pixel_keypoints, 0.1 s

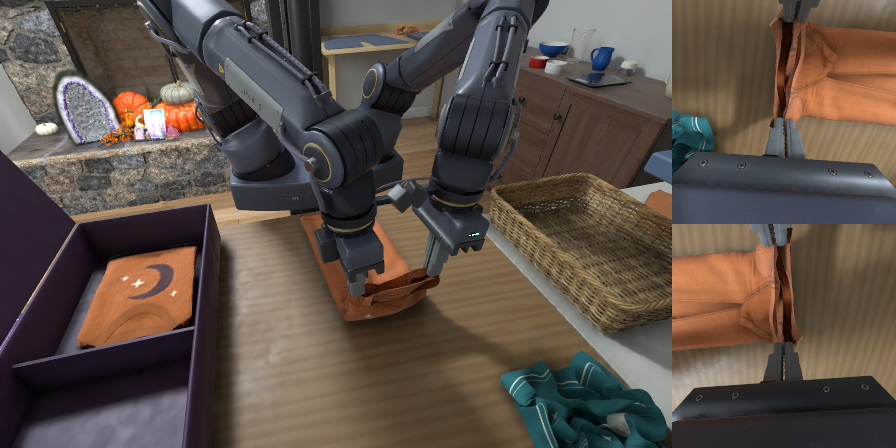R 30 91 499, 10 77 63, 30 58 -76, 2. L 152 65 526, -4 80 60, -30 -58 76, 3. Base. Camera 485, -3 -79 -61

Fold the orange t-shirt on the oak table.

R512491501515578498519591505 L613460501591550498598562505 B500500500
